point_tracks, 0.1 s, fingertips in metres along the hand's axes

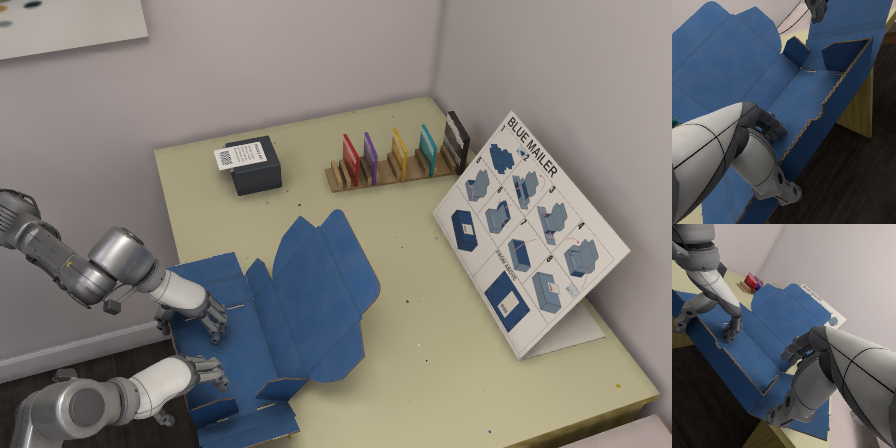R -239 282 1073, 21 55 81, 73 -64 25, 79, tips 11 4 134, 25 99 135, 6 99 136, -11 99 131. L -283 212 1274, -7 70 71, -100 -8 -1, 79, tips 11 -3 134, 25 -99 135, 6 -99 135, -11 -100 132. Base. Camera 1074, 1 -71 -71
0: (157.0, 368.0, 0.976)
1: (164.3, 417.3, 1.061)
2: (211.8, 374.7, 1.085)
3 thumb: (0.011, 0.004, 0.134)
4 index: (0.025, 0.099, 0.135)
5 middle: (0.006, 0.099, 0.136)
6 ring: (-0.011, 0.099, 0.131)
10: (183.0, 294.2, 1.188)
11: (163.4, 330.6, 1.273)
12: (214.6, 334.7, 1.275)
13 thumb: (0.011, -0.003, 0.134)
14 index: (0.025, -0.099, 0.135)
15 middle: (0.006, -0.099, 0.135)
16 ring: (-0.011, -0.100, 0.132)
base: (0.000, 0.000, 0.000)

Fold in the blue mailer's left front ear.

0: (169.7, 346.5, 1.005)
1: (163.7, 402.8, 1.076)
2: (213.0, 364.9, 1.115)
10: (185.5, 298.1, 1.197)
11: (162.3, 333.4, 1.280)
12: (214.5, 338.9, 1.284)
13 thumb: (0.011, -0.004, 0.134)
15 middle: (0.007, -0.104, 0.138)
